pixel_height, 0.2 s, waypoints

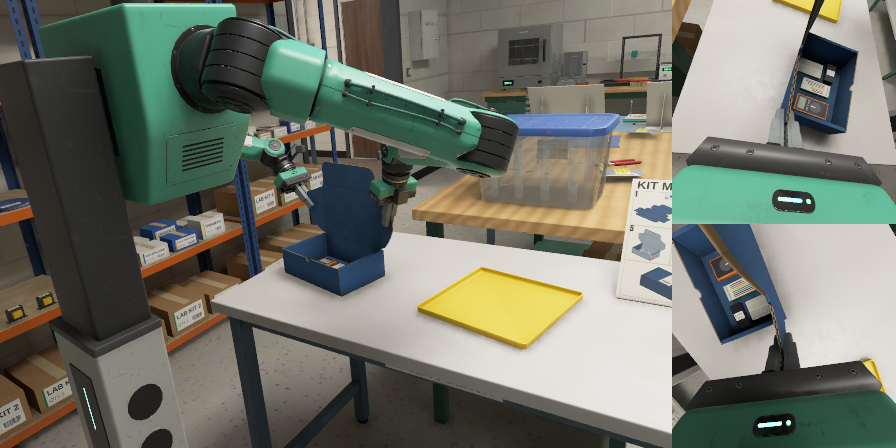R 94 420 1263, -17 94 29, 88 1 48, 2. L -116 425 1507, 53 72 -44, -62 -2 -78, 2. Base. Camera 590, -3 31 95, 100 9 0

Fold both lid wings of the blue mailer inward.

R384220170500517499498 L309203165501482500498 B500500500
